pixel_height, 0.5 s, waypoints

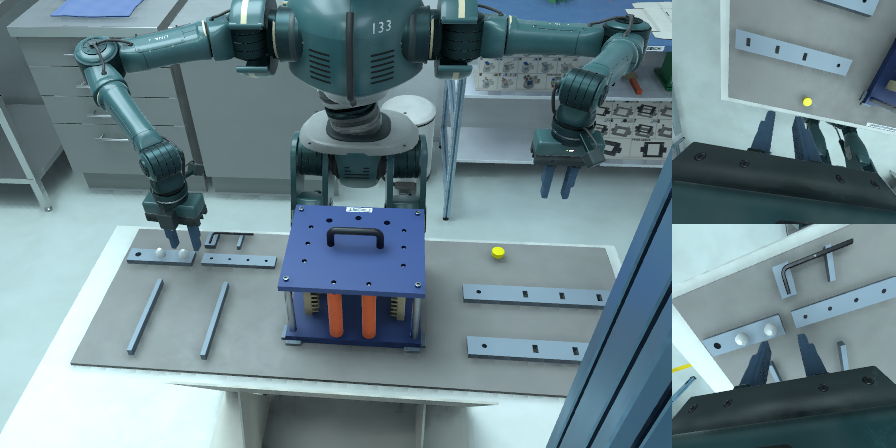R -345 827 872, 0 100 0, 98 0 -20, 38. L 380 693 843, 0 100 0, -99 0 10, 26. Base. Camera 901, -3 67 74, 100 4 0

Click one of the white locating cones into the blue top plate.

R181249039500488500500 L554190209 B500500500
